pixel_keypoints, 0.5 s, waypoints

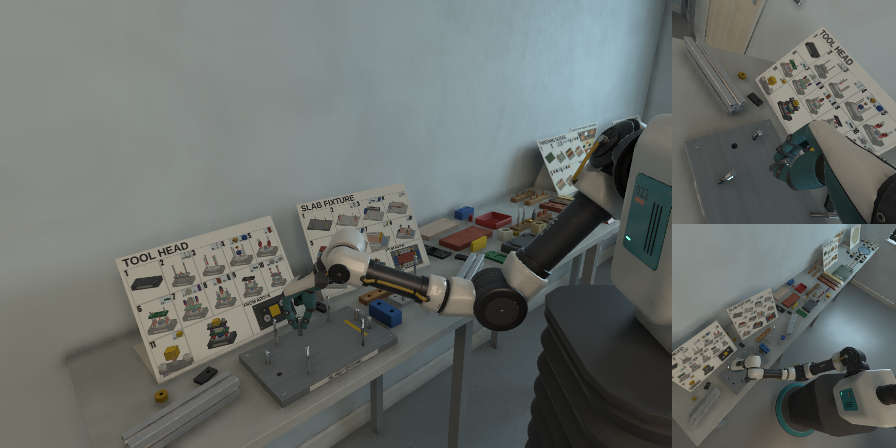R -82 226 989, 0 93 36, -95 -11 29, 3, tips 15 38 125, 24 56 125, 7 57 126, -10 43 56, -22 42 51. Base. Camera 664, -4 -94 -35

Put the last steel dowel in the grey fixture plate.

R440620455445690458438690453t499513496i499494498m499492497r500500500l500500500 B500500500
